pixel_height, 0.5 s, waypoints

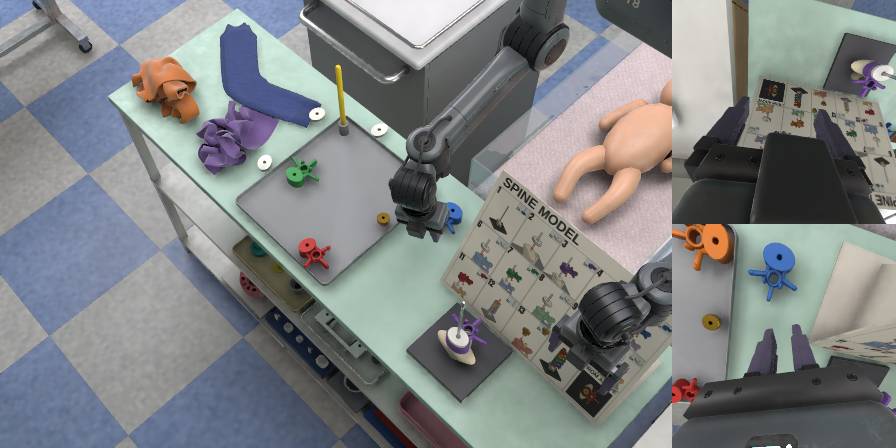R 97 1414 828, 17 98 12, 91 -11 -40, 24. L 323 1268 477, 0 100 0, -68 0 73, 94. Base. Camera 1504, -6 85 52, 100 7 0

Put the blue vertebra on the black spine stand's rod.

R430217059523556499500 L580363236 B500500500
